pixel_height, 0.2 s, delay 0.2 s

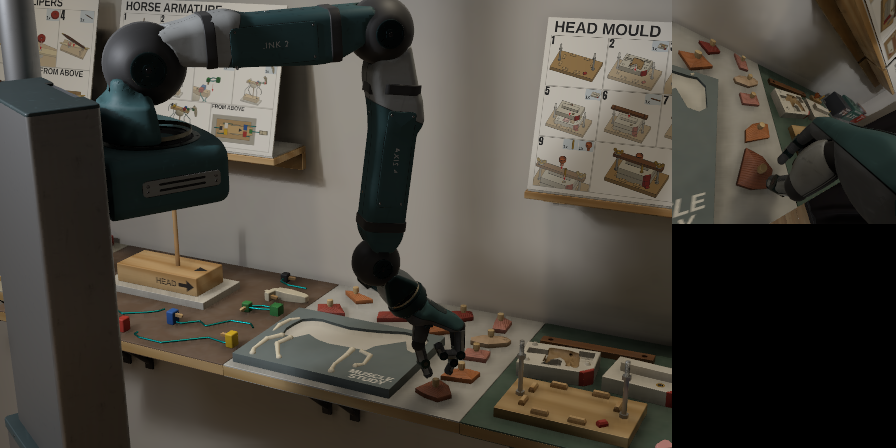R 156 765 1550, 0 100 0, 96 0 27, 10, tips 15 29 125, 15 65 126, 6 43 74. Camera 820, -1 31 95, 100 2 0

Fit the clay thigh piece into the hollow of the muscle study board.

R439370049500499500501t500500500i500500500m499500501
